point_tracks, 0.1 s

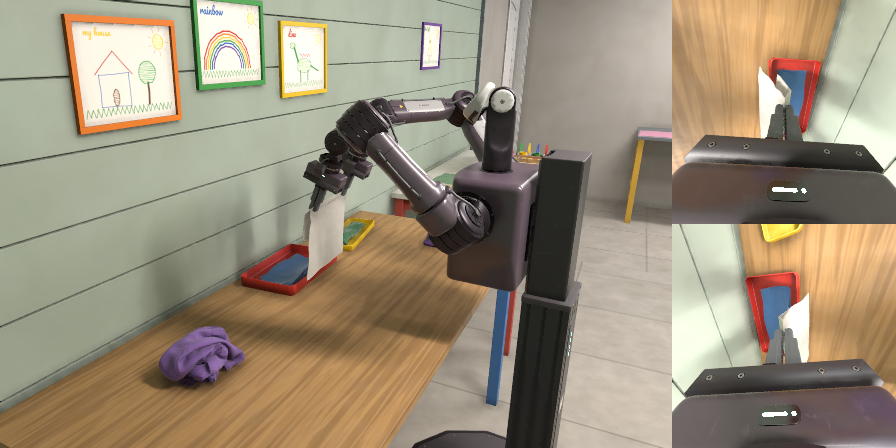R 21 -106 1735, -35 84 43, 84 48 -25, 3. L -62 -51 1565, -34 84 43, -84 -47 26, 2. Base. Camera 1486, 0 -95 -31
0: (355.0, 156.4, 1.684)
1: (338.4, 188.2, 1.738)
2: (344.4, 191.4, 1.733)
10: (327.2, 168.4, 1.514)
11: (310.3, 203.4, 1.568)
12: (316.7, 207.0, 1.562)
base: (0.000, 0.000, 0.000)

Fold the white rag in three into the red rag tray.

0: (354.9, 156.3, 1.681)
1: (338.0, 187.9, 1.736)
2: (344.8, 191.6, 1.730)
10: (327.0, 168.5, 1.511)
11: (310.3, 203.6, 1.565)
12: (316.1, 206.9, 1.560)
base: (0.000, -0.018, 0.000)
